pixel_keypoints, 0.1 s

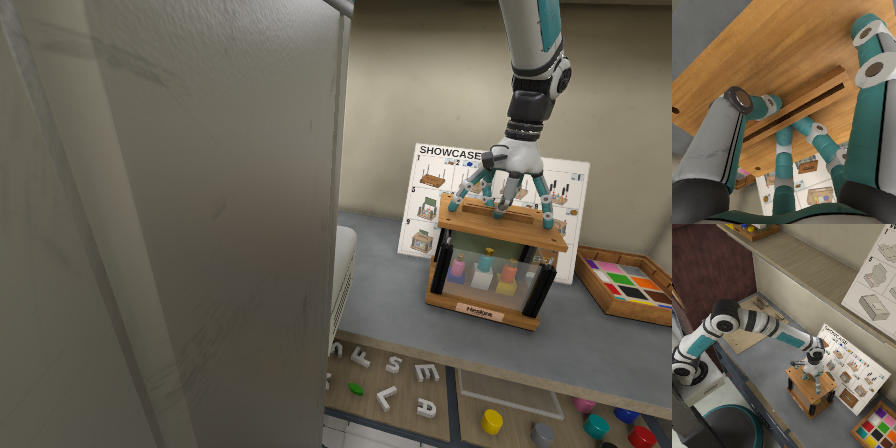R 341 -31 660, -6 89 46, 32 -42 85, 17, tips 0 -17 146, 89 -29 145, 9 13 146, -9 13 146, -89 -29 145. Base. Camera 486, 6 -89 -46

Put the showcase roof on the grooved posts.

R682403504665489513663483494t500527481i500500500m505479491r495479491l500500500 B500500500
